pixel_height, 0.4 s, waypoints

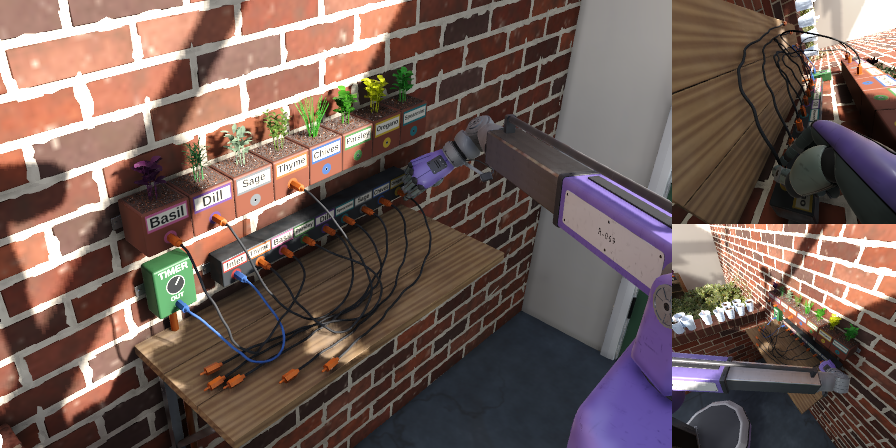R 189 788 1417, -40 79 46, -76 0 -65, 0, tips 18 47 121, 16 64 122, 6 36 83, -8 29 69, -16 30 60. Base. Camera 878, 0 53 85, 100 0 0

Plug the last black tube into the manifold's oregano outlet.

R409192090500500500500t500521489i502482495m500499496r500499494l500502498 B500500500
